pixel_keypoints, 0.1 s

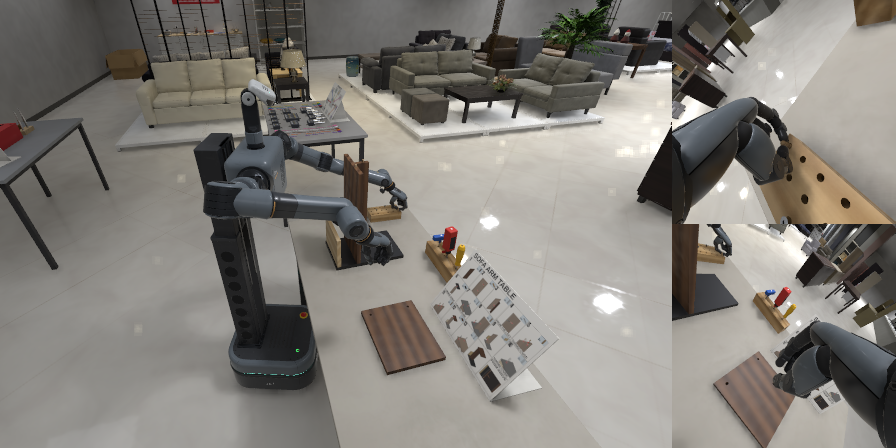R 127 118 1143, 2 83 55, 83 -32 45, 10, tips 17 33 123, 25 60 125, 6 60 125, -14 61 121. L 357 -82 1961, 0 83 56, -99 -8 13, 0, tips 17 -35 107, 25 -55 108, 6 -44 68, -13 -41 60. Base. Camera 1799, -1 -83 -56

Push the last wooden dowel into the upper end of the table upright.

R538507500534553502539550498t500501501i500500500m500500500r500500500 L563450500t501498499i500502499m500500500r500500500 B500500500
